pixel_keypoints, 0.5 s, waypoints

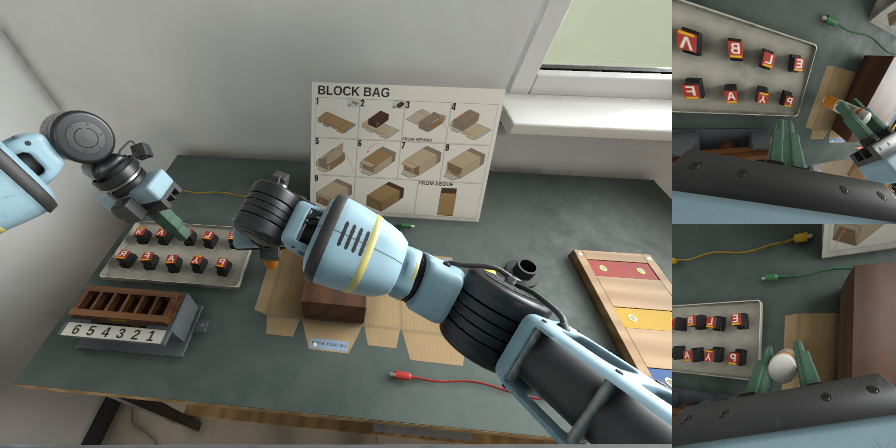R -130 41 600, -18 26 95, 98 -2 20, 27. L -286 16 559, 34 65 68, 93 -15 -32, 0. Base. Head 0 49. Camera 563, 0 -66 -75

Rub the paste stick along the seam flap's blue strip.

R414505515416530517427528507 L294440499350510500341513500
